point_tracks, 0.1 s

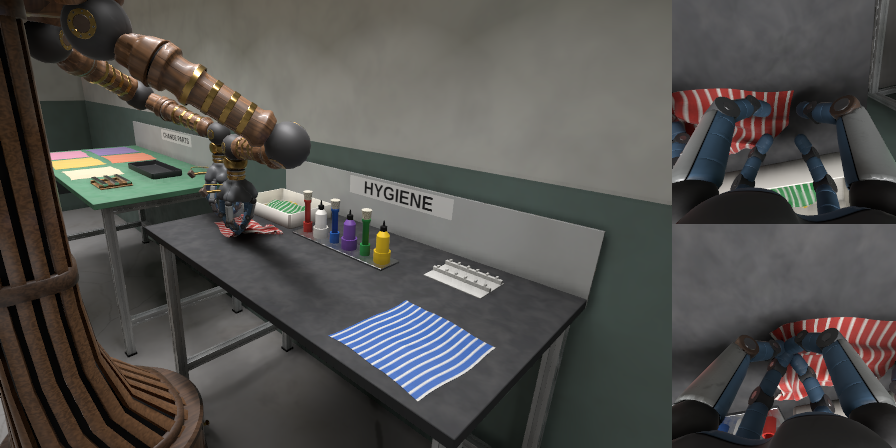R -331 19 1405, -3 94 33, 29 -31 91, 12, tips 0 -8 176, 15 -1 170, 2 23 173, 3 4 175. L -426 -60 1566, -2 94 33, -96 -11 26, 56, tips 0 38 179, 38 0 179, 0 -38 179, -38 0 179. Base. Camera 529, 2 -94 -33
0: (236.6, 194.7, 1.366)
1: (236.1, 230.0, 1.391)
2: (240.7, 227.1, 1.420)
3: (0.000, -0.008, 0.176)
4: (0.015, -0.001, 0.170)
5: (0.002, 0.023, 0.173)
6: (0.003, 0.004, 0.175)
10: (221.3, 176.7, 1.526)
11: (214.8, 206.4, 1.576)
12: (232.5, 208.4, 1.556)
13: (0.000, 0.038, 0.179)
14: (0.038, 0.000, 0.179)
15: (0.000, -0.038, 0.179)
16: (-0.038, 0.000, 0.179)
base: (0.000, 0.000, 0.000)

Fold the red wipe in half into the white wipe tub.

0: (236.6, 194.7, 1.366)
1: (236.9, 229.5, 1.396)
2: (239.9, 227.6, 1.414)
3: (0.000, 0.016, 0.158)
4: (-0.005, 0.000, 0.156)
5: (0.000, -0.006, 0.154)
6: (0.036, 0.000, 0.144)
10: (221.4, 177.8, 1.527)
11: (214.9, 207.5, 1.577)
12: (232.6, 209.6, 1.557)
14: (0.039, 0.000, 0.179)
